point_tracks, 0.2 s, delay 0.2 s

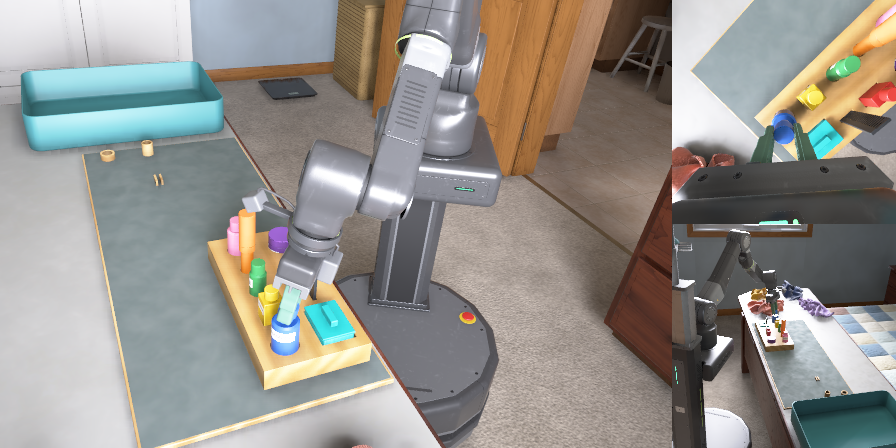R -65 117 844, -27 78 57, 26 -52 82, 27. Base. Camera 1400, 8 -83 -55
0: (309.5, 241.2, 0.775)
1: (283.4, 316.4, 0.825)
2: (293.9, 295.6, 0.863)
base: (0.000, 0.000, 0.000)

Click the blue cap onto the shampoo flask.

0: (300.8, 240.5, 0.779)
1: (282.2, 315.0, 0.832)
2: (290.3, 299.0, 0.861)
